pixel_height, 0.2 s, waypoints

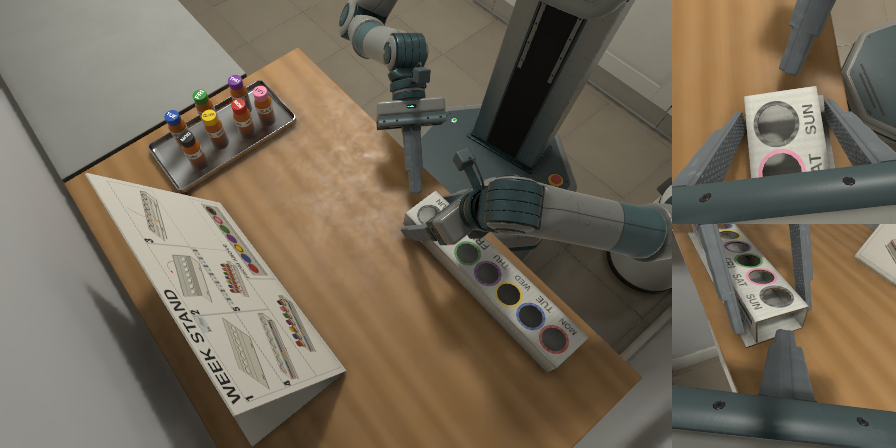R 115 799 479, 6 50 -86, -100 0 -7, 0. L 137 811 419, -31 87 39, 79 0 62, 96. Base. Camera 835, -5 89 45, 100 5 0

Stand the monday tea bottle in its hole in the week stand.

R414186036500500500501 L428215025500499499500 B500500500
